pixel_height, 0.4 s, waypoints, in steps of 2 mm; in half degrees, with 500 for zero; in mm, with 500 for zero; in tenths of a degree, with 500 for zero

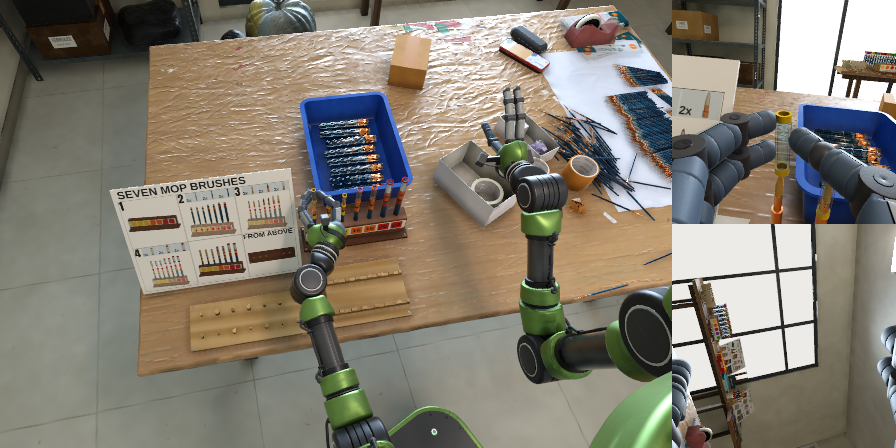R 393 752 763, -17 -26 95, 4 -97 -25, 126, tips 0 -75 146, 12 74 147, -12 74 147. L -21 929 643, -26 0 97, 96 2 26, 7, tips 0 12 146, 12 -13 146, -12 -12 147. Base. Camera 1912, 3 85 52, 100 -3 0

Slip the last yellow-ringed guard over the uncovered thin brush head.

R497111580500500500500t500500500i500500500m500500500 L314204474500500501493t500495498i500505498m500506498 B500500500
